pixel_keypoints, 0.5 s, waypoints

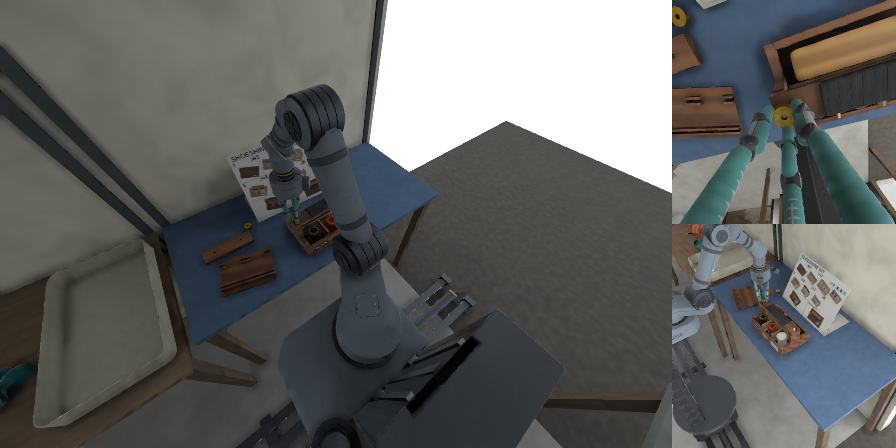R -156 -28 838, 0 61 79, 48 -69 54, 29. Base. Camera 808, 0 -61 -79

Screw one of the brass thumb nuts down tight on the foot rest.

R453453500456497493459477508 B500500500
